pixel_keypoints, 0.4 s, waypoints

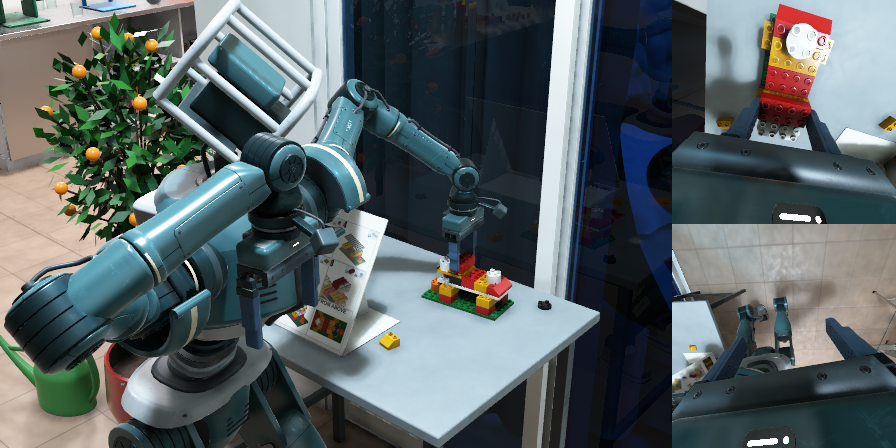R -67 118 1093, 3 91 41, -54 36 -76, 110. L 290 82 1970, 4 91 41, -60 35 -72, 62. Base. Camera 988, -3 -91 -41

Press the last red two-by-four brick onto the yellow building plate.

R441508500 L625491504616572506632554502 B500500500
